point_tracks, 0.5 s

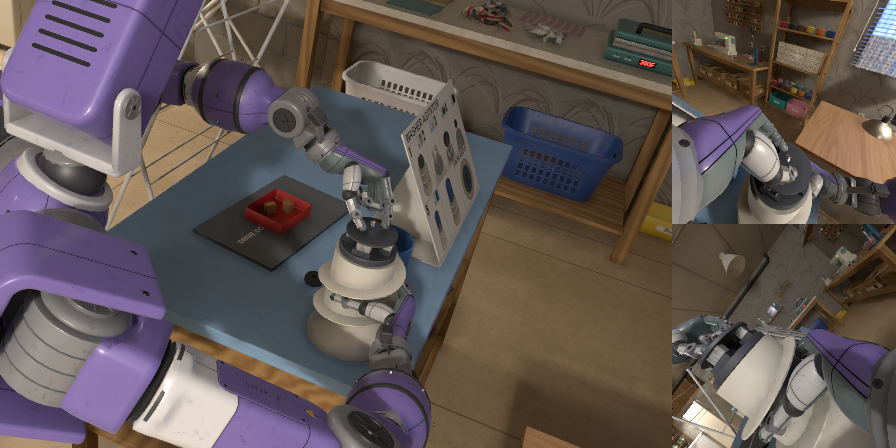R 51 103 1182, -60 -49 63, 79 -29 54, 96, tips 14 -15 122, 21 105 124, 4 101 127, -13 117 116. L 61 -3 1131, 15 98 -16, -90 7 -42, 16, tips 15 -25 125, 15 -66 126, 7 -45 65, -10 -43 57. Base. Camera 807, 17 -84 -52
0: (412.4, 324.9, 1.107)
1: (338.2, 295.3, 1.151)
2: (390.6, 272.6, 1.213)
3: (0.014, -0.015, 0.122)
4: (0.021, 0.105, 0.124)
5: (0.004, 0.101, 0.127)
6: (-0.013, 0.117, 0.116)
10: (361.1, 150.7, 1.149)
11: (363.0, 222.2, 1.123)
12: (382.2, 220.6, 1.138)
13: (0.015, -0.025, 0.125)
14: (0.015, -0.066, 0.126)
15: (0.007, -0.045, 0.065)
16: (-0.010, -0.043, 0.057)
base: (0.000, 0.000, 0.000)

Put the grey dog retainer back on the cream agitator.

0: (412.0, 324.8, 1.107)
1: (339.6, 294.5, 1.153)
2: (388.6, 273.2, 1.211)
3: (0.013, 0.015, 0.127)
4: (0.021, 0.096, 0.127)
5: (0.004, 0.090, 0.127)
6: (-0.012, 0.109, 0.119)
10: (361.3, 150.6, 1.150)
11: (362.5, 222.0, 1.123)
12: (382.7, 220.5, 1.138)
13: (0.015, -0.024, 0.125)
14: (0.015, -0.067, 0.126)
16: (-0.010, -0.043, 0.056)
